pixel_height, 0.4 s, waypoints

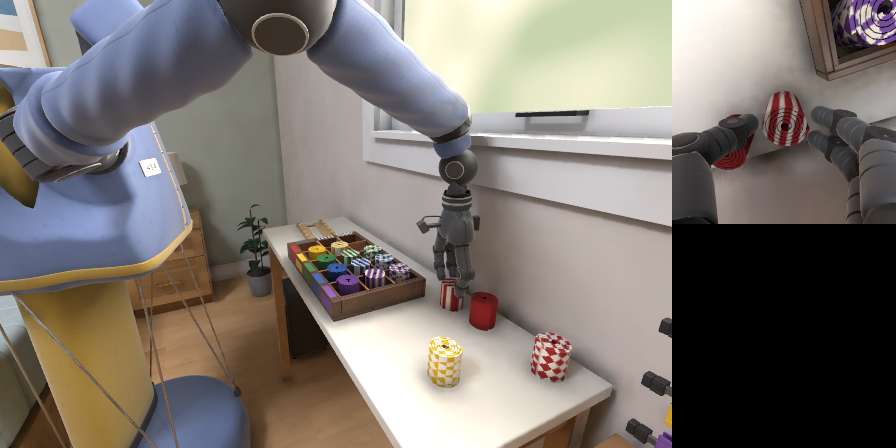R 261 365 667, 5 100 2, -1 -2 100, 57, tips 0 -40 176, 15 39 178, -15 39 178. Base. Camera 434, -1 31 95, 100 3 0

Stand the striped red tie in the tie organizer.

R452279068500500500492t500505500i500496500m500496500 B500500500
